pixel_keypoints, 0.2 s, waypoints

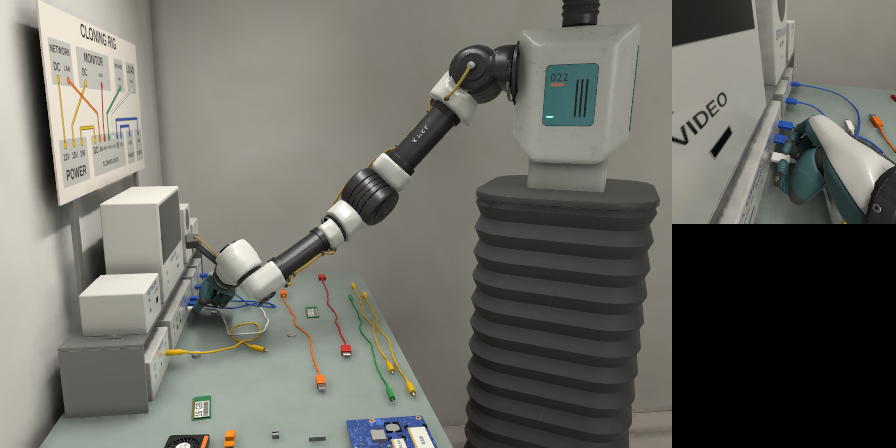R -320 196 1219, -58 79 20, 0 -24 97, 2, tips 17 34 107, 18 57 109, 7 45 63, -10 43 56, -22 42 51. Base. Camera 470, 0 -98 -21

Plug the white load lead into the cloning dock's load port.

R385565501357629502358624497t504525482i506476481m500499501r500500500l501499501 B500500500
